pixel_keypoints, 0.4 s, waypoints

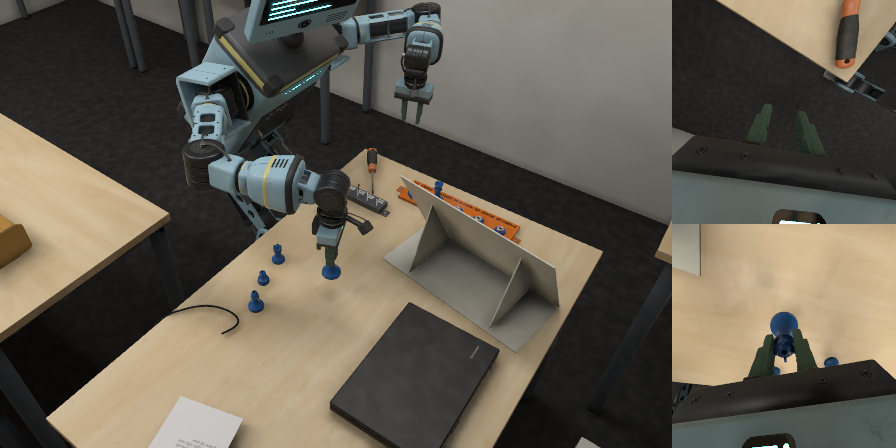R -10 79 1421, -1 73 68, -23 66 -71, 25. L 237 -336 1859, -1 72 69, -93 -26 26, 34. Base. Camera 1898, 0 -73 -69

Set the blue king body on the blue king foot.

R500420566499470556500478569 L577291500 B500500500
